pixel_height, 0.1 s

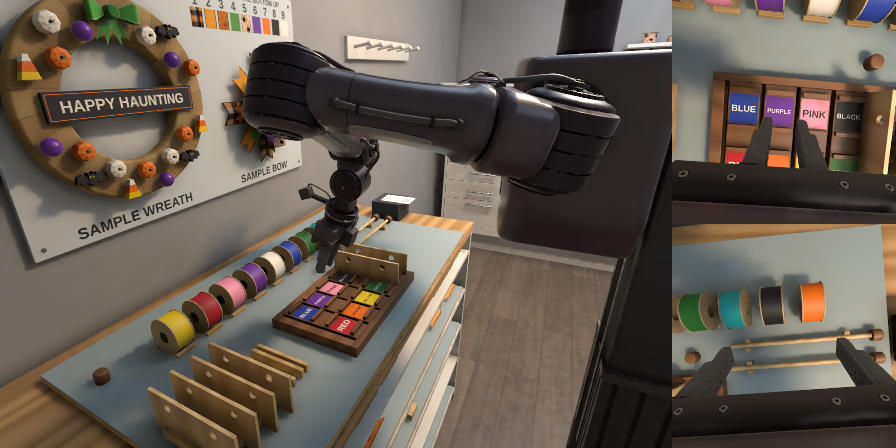R 36 313 1134, -32 93 19, 50 0 87, 110. L -38 391 751, -29 94 17, 50 0 87, 24. Base. Camera 527, -1 37 93, 100 3 0

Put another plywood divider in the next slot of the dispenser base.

R350182214500500500500 L311273135500500500500 B500500500
